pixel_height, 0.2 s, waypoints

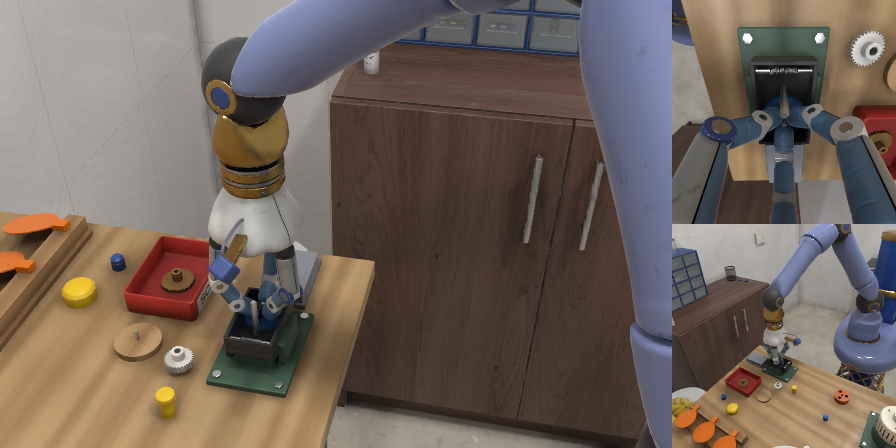R -83 541 595, -1 100 -1, -73 0 68, 6, tips 0 -11 147, 10 6 146, -10 6 146. Camera 600, -1 60 80, 100 1 0

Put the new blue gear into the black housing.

R262301059500500500494t500507497i491495495m508495496
